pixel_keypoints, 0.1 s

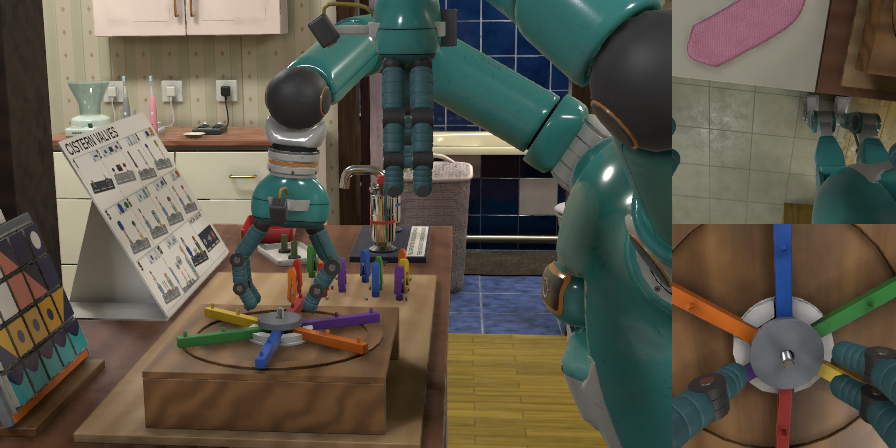R -61 86 1263, -8 98 19, -99 -9 8, 52, tips 0 -32 145, 12 37 147, -12 37 147. L 62 -52 934, 2 98 21, 5 -21 98, 126, tips 0 75 145, 12 -74 147, -12 -74 147. Base. Camera 466, -2 -98 -20

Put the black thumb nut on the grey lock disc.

R464440521490589525428586514t500495500i500498500m500498500 L569201500 B500500500
